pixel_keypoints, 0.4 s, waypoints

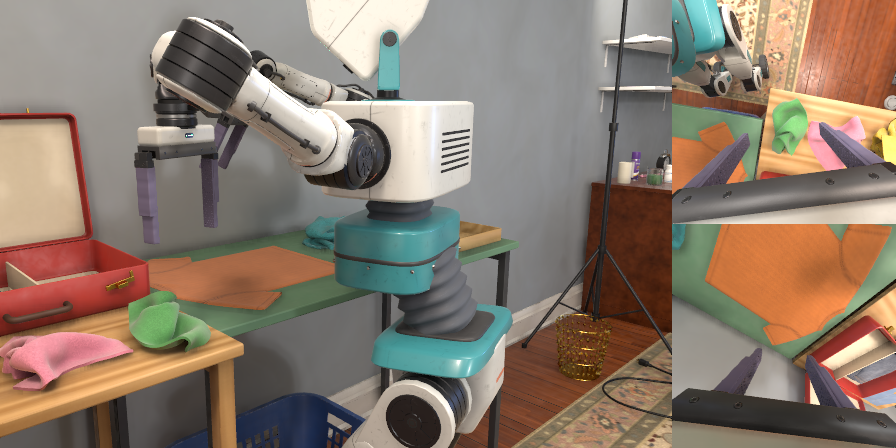R -295 -146 1431, -46 84 28, -28 16 -95, 80. L -253 6 972, 0 98 20, -48 18 -86, 128. Base. Camera 421, 0 -98 -20

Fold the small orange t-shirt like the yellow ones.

R399344500388407500369411500 L343395500314517501376492501 B523497384
